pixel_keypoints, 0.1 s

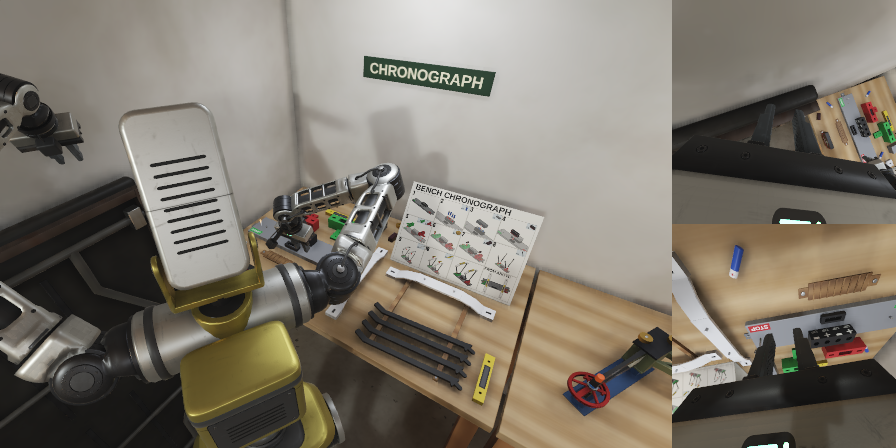R -112 74 1113, 15 56 82, -88 -31 37, 26. L -618 -156 782, -24 34 91, 90 -27 33, 26. Base. Camera 886, -1 -79 -61

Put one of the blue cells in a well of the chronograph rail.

R444530517464560508455551516 L205352500246395500222401500 B500500500
